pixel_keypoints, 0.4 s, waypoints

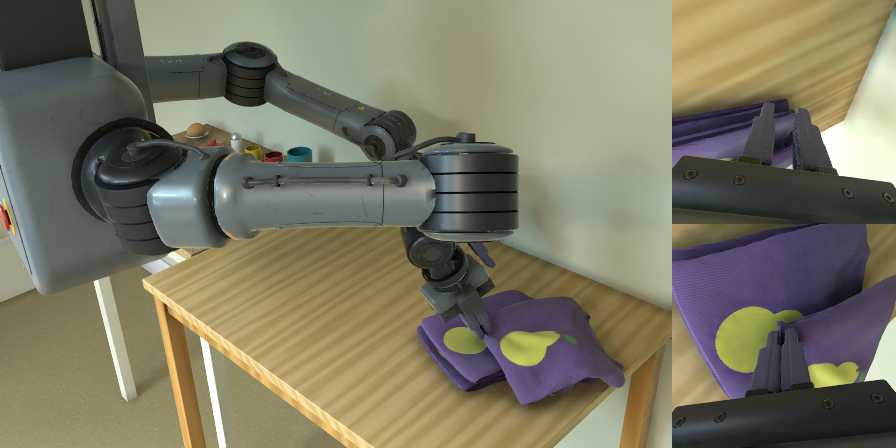R 230 164 1181, 47 69 55, 81 -59 4, 5. L 255 75 1312, 61 75 26, 76 -65 6, 22. Base. Camera 777, -5 -88 -47

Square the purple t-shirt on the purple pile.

R611575500635653500644642500 L603486500 B500500500
